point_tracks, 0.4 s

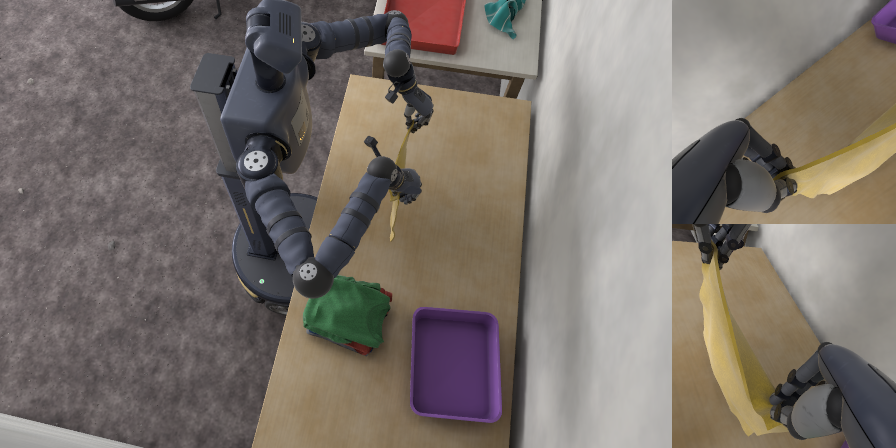R 177 -93 1507, -14 41 90, 92 -29 27, 0, tips 14 38 125, 21 50 125, 3 52 126, -13 47 122, -27 49 110. L 230 -293 1604, -15 51 85, -94 -34 4, 0, tips 14 -40 124, 21 -53 126, 4 -50 125, -13 -46 122, -28 -49 110. Base. Camera 2382, -2 -45 -89
0: (408.3, 169.2, 1.399)
1: (394.1, 191.3, 1.504)
2: (400.4, 189.4, 1.510)
3: (0.014, 0.038, 0.125)
4: (0.021, 0.050, 0.125)
5: (0.003, 0.052, 0.126)
6: (-0.013, 0.047, 0.122)
7: (-0.027, 0.049, 0.110)
10: (422.7, 98.1, 1.502)
11: (408.1, 125.0, 1.605)
12: (414.4, 127.2, 1.604)
13: (0.014, -0.040, 0.124)
14: (0.021, -0.053, 0.126)
15: (0.004, -0.050, 0.125)
16: (-0.013, -0.046, 0.122)
17: (-0.028, -0.049, 0.110)
base: (0.000, 0.000, 0.000)

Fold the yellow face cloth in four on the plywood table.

0: (408.3, 169.2, 1.399)
1: (394.1, 191.4, 1.504)
2: (400.4, 189.5, 1.510)
3: (0.019, 0.074, 0.105)
4: (0.019, 0.029, 0.115)
5: (0.005, 0.040, 0.120)
6: (-0.013, 0.048, 0.122)
7: (-0.027, 0.050, 0.110)
10: (422.8, 98.0, 1.503)
11: (408.1, 124.9, 1.605)
12: (414.4, 127.1, 1.604)
13: (0.019, -0.076, 0.105)
14: (0.019, -0.030, 0.116)
15: (0.005, -0.041, 0.120)
17: (-0.027, -0.049, 0.110)
